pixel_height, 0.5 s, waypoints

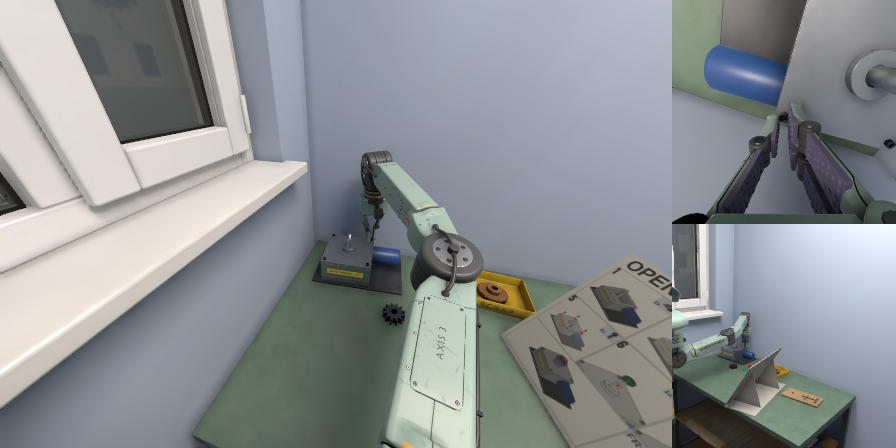R 119 433 655, 2 100 6, -100 3 -6, 9. Base. Camera 536, 0 51 86, 100 0 0

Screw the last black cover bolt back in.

R372234104502596505498 B500500500
